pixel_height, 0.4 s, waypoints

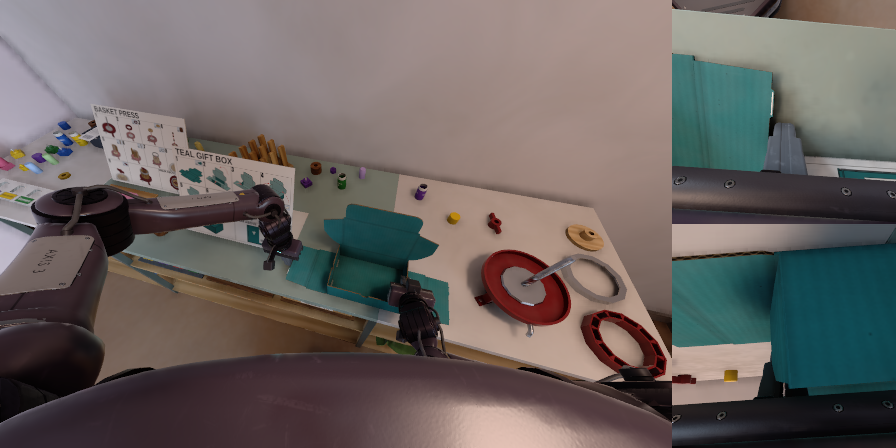R 213 658 258, 17 65 74, -97 -1 23, 2. L -161 686 338, 0 100 -1, -96 0 27, 0. Base. Head 0 54. Camera 700, 0 81 58, 100 0 0

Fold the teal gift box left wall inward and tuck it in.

R404281034499500499498 L291261017494500477501 B500500500 E499500
